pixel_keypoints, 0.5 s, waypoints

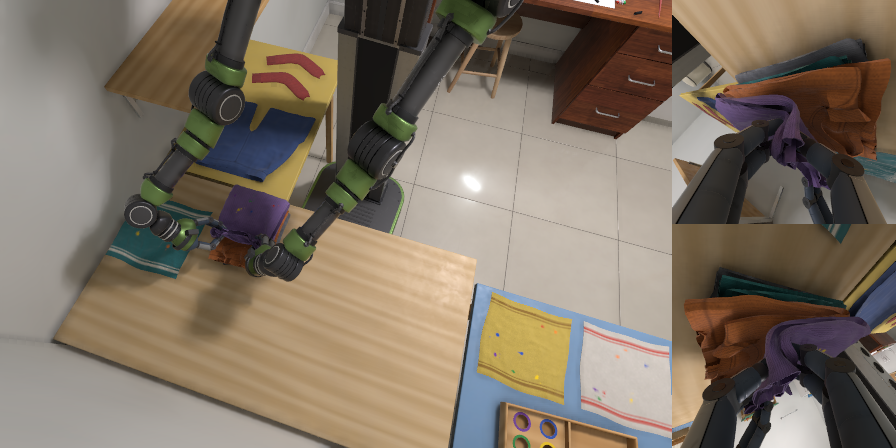R -356 24 1047, 56 -5 83, -19 -98 7, 1, tips 0 -12 145, 12 8 147, -12 6 148. L -234 57 1035, -24 -37 90, -75 66 7, 1, tips 0 12 146, 12 -7 148, -12 -5 148. Base. Camera 1081, 1 -40 -91

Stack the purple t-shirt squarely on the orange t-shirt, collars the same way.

R348517499383516500383510500t500510496i500489495m500489495 L424556500421531500423527501t500486495i500511495m500513495 B500500500
